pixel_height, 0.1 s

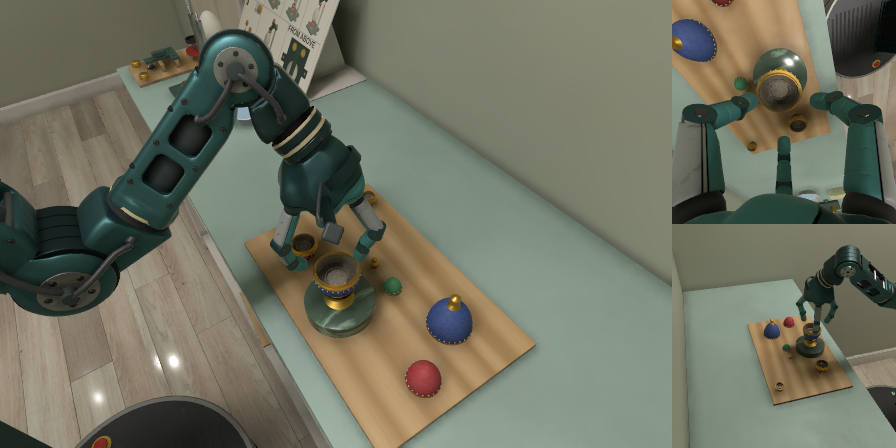R -36 419 351, 0 100 0, -94 0 35, 70, tips 0 -43 152, 37 22 152, -37 22 152. Camera 557, -4 74 68, 100 6 0

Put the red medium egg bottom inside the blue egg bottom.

R310225124500500500492t500505500i497498500m503498500
